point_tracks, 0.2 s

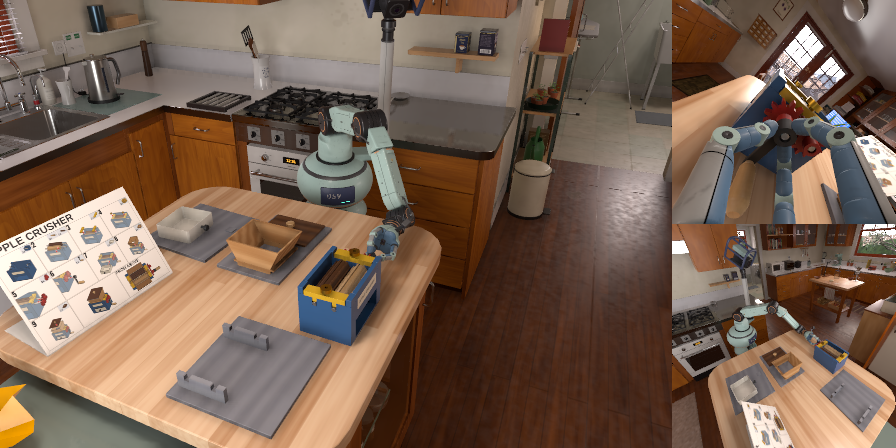R 105 92 1491, -42 44 -79, -88 -40 25, 19, tips 0 -16 146, 16 9 146, -16 9 146. Base. Camera 1845, -1 -87 -50
0: (385.6, 236.0, 1.586)
1: (377.3, 257.9, 1.486)
2: (365.2, 252.2, 1.496)
3: (0.000, -0.016, 0.146)
4: (0.016, 0.009, 0.146)
5: (-0.016, 0.009, 0.146)
base: (0.000, 0.000, 0.000)

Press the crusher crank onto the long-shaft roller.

0: (385.8, 236.1, 1.588)
1: (375.2, 256.9, 1.489)
2: (367.7, 253.3, 1.495)
3: (0.001, -0.003, 0.139)
4: (-0.004, -0.003, 0.134)
5: (0.001, -0.001, 0.136)
